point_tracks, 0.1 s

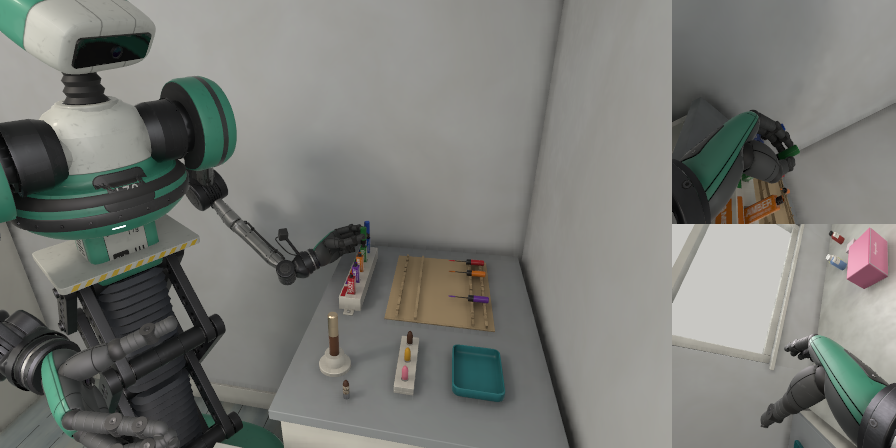R -174 150 428, 97 -26 5, 21 66 -72, 96, tips 15 -12 123, 21 106 124, 4 106 125, -13 107 122, -28 104 102. L 68 28 1139, 91 -21 -36, -24 45 -86, 11, tips 15 -33 124, 24 -59 125, 6 -58 125, -11 -43 56, -22 -42 51. Base. Camera 610, -4 -91 -42
0: (40.2, 406.9, 0.422)
1: (164.9, 325.2, 0.470)
2: (155.6, 432.3, 0.387)
3: (0.015, -0.012, 0.123)
4: (0.021, 0.106, 0.124)
5: (0.004, 0.106, 0.125)
6: (-0.013, 0.107, 0.122)
7: (-0.028, 0.104, 0.102)
10: (319.9, 242.1, 1.181)
11: (359.5, 236.2, 1.125)
12: (361.7, 230.8, 1.152)
13: (0.015, -0.033, 0.124)
14: (0.024, -0.059, 0.125)
15: (0.006, -0.058, 0.125)
16: (-0.011, -0.043, 0.056)
17: (-0.022, -0.042, 0.051)
base: (0.000, 0.000, 0.000)

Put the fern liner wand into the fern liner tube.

0: (40.2, 407.0, 0.422)
1: (165.0, 325.2, 0.470)
2: (155.7, 432.4, 0.386)
10: (320.1, 243.2, 1.184)
11: (359.9, 236.3, 1.132)
12: (361.3, 232.8, 1.150)
13: (0.017, -0.043, 0.121)
14: (0.023, -0.054, 0.123)
15: (0.006, -0.053, 0.123)
16: (-0.010, -0.043, 0.056)
17: (-0.021, -0.041, 0.052)
